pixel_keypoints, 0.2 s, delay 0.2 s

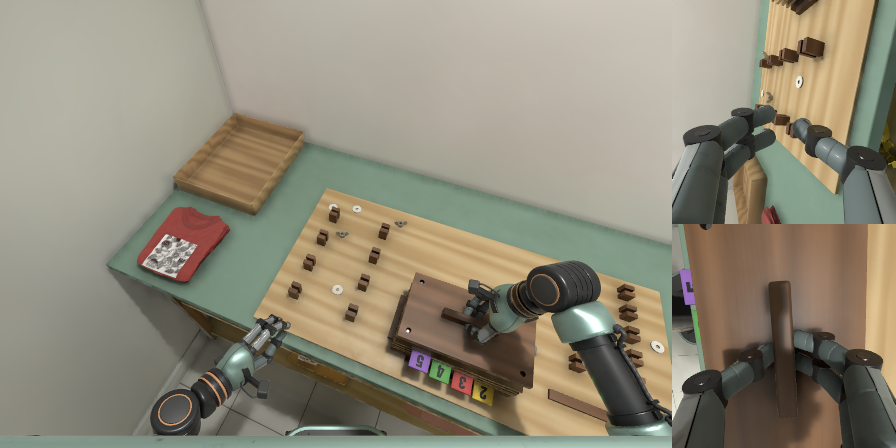R 284 203 692, -22 47 85, 39 -76 52, 11, tips 0 -14 145, 12 14 146, -12 14 146. L -117 224 694, 57 -37 73, -8 86 50, 14, tips 0 16 146, 12 -16 147, -12 -15 146. Base. Head 0 54. Camera 1641, 0 -58 -81

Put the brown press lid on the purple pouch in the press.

R668626519631653520632640512t500530482i500476488m500476488 L398716500443666500443649500t500501500i500501500m500500500 B500500500
